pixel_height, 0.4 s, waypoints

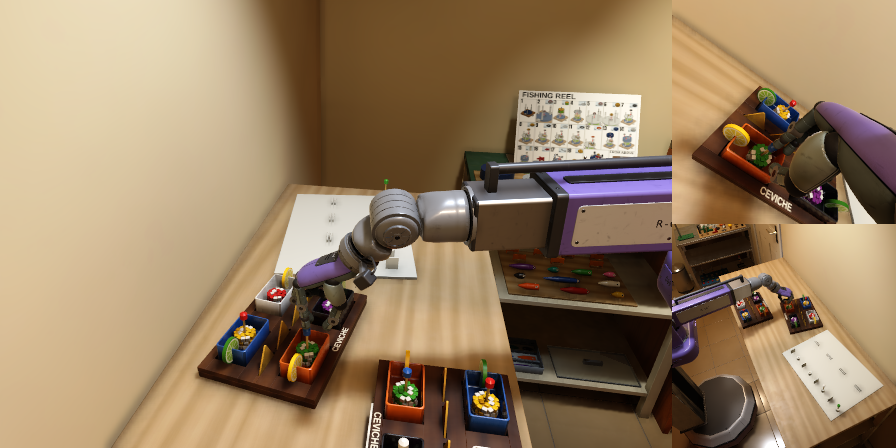R -28 502 625, -1 100 0, -94 -1 34, 18, tips 15 31 121, 24 64 123, 6 64 123, -8 31 78, -18 32 70. Base. Camera 599, 0 46 89, 100 -1 0

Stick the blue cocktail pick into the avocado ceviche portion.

R316317103501500499501t500499500i500500500m500500500l500500500 B500501500
